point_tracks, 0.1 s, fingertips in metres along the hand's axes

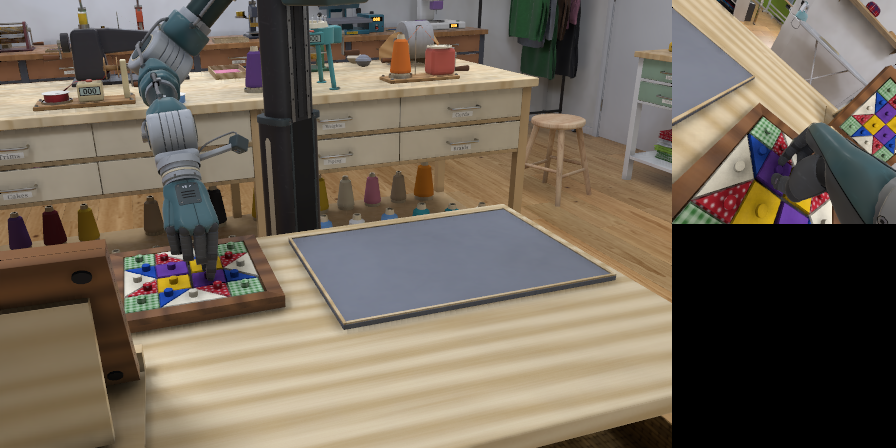R -198 69 986, 5 93 35, 36 31 -88, 6, tips 15 31 125, 16 59 126, 6 45 63, -10 43 56, -22 42 51. Base. Camera 458, -2 -93 -36
0: (197.6, 194.1, 0.944)
1: (205.6, 264.5, 0.998)
2: (208.7, 270.8, 0.975)
3 thumb: (0.015, 0.031, 0.125)
4 index: (0.016, 0.059, 0.126)
5 middle: (0.006, 0.045, 0.063)
6 ring: (-0.010, 0.043, 0.056)
7 little: (-0.022, 0.042, 0.051)
base: (0.000, 0.000, 0.000)

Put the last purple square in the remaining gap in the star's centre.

0: (197.3, 190.7, 0.942)
1: (205.0, 260.9, 0.998)
2: (208.7, 268.4, 0.970)
3 thumb: (0.015, 0.028, 0.125)
4 index: (0.015, 0.062, 0.125)
5 middle: (0.006, 0.045, 0.065)
6 ring: (-0.010, 0.042, 0.057)
7 little: (-0.021, 0.042, 0.051)
